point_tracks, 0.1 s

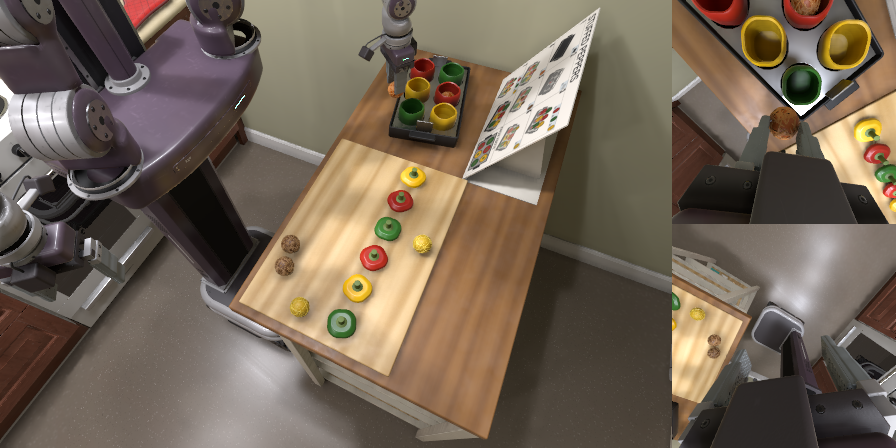R -386 88 587, 6 51 86, -96 25 -8, 94. L 158 -371 1013, 11 48 87, 34 80 -49, 37. Base. Camera 846, -6 -50 -86
0: (22.9, 244.5, 0.484)
1: (120.2, 270.6, 0.592)
2: (44.2, 290.5, 0.583)
10: (396.2, 41.4, 0.909)
11: (399.5, 89.0, 0.999)
12: (390.6, 75.5, 1.027)
base: (0.000, 0.000, 0.000)

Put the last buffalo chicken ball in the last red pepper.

0: (22.7, 244.4, 0.484)
1: (120.0, 270.5, 0.592)
2: (44.0, 290.4, 0.583)
10: (407.0, 27.9, 0.934)
11: (409.5, 74.8, 1.025)
12: (400.8, 62.9, 1.051)
